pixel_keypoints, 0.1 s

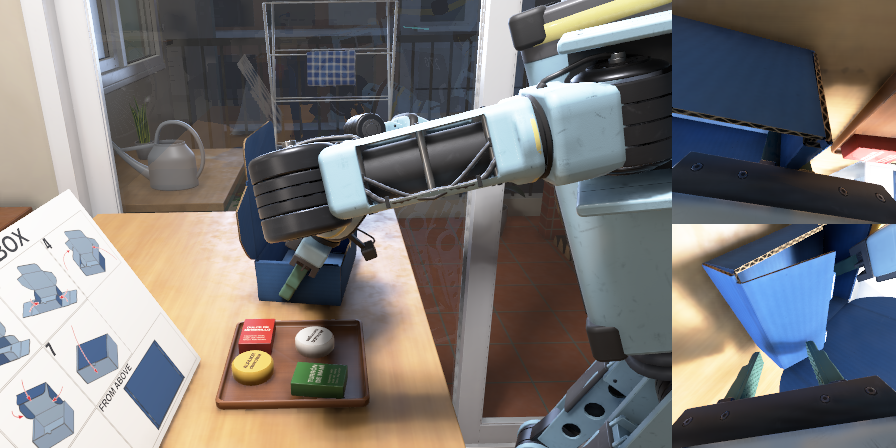R -57 -24 1168, -56 81 -15, -13 -27 -95, 60. L -82 113 1000, -49 78 39, -16 35 -92, 9. Base. Camera 496, -1 -93 -37

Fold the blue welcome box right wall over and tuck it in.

R502414482473491499466487502 L486530506451614507454604502 B500500500
